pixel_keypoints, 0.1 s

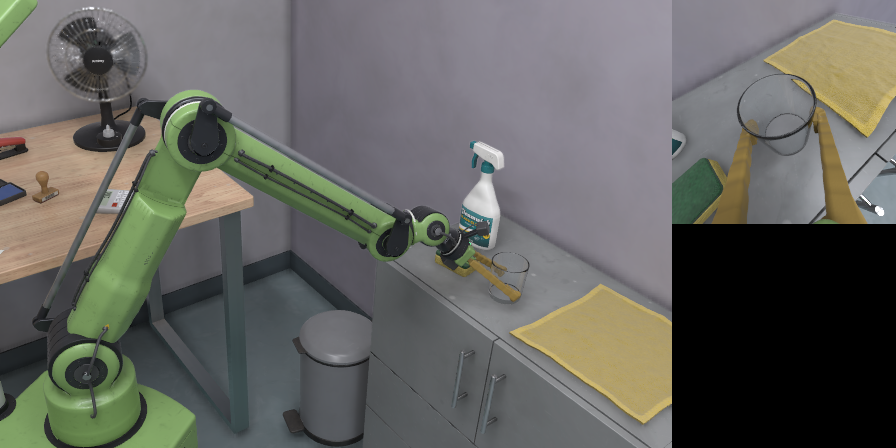R 390 133 1635, 76 51 40, 11 51 -85, 84. Camera 1796, 3 -86 -52

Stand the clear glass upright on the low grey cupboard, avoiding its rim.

R633548501662571496674603506
